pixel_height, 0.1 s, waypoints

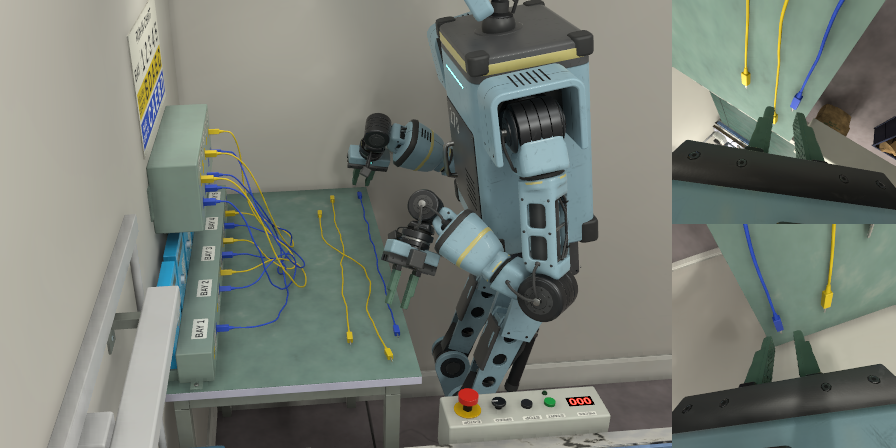R 55 919 2066, -20 88 44, -98 -17 -10, 26. L 114 917 1431, -31 81 -49, 91 41 9, 26. Base. Camera 982, -1 46 89, 100 2 0

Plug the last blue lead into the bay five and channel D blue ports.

R359186039501503485500 L396310045503502478500 B499500500
